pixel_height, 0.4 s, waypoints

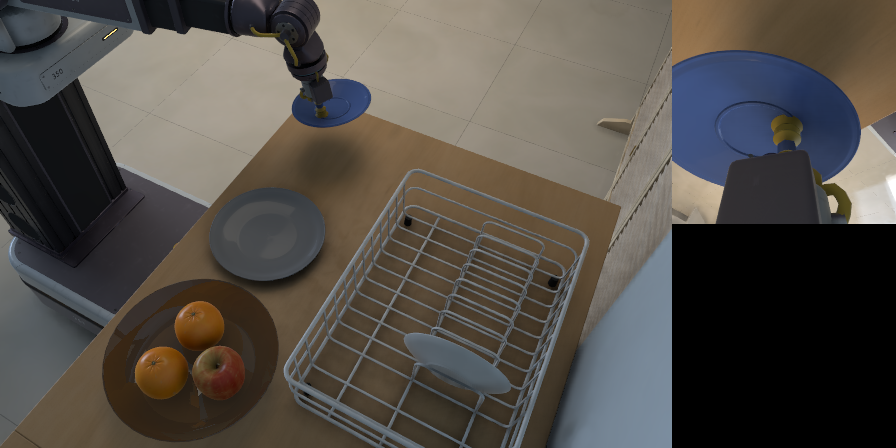R -26 720 802, 21 98 -6, -86 15 -48, 0. Camera 809, 0 80 61, 100 0 0

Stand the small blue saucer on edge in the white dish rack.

R353132166455493516500
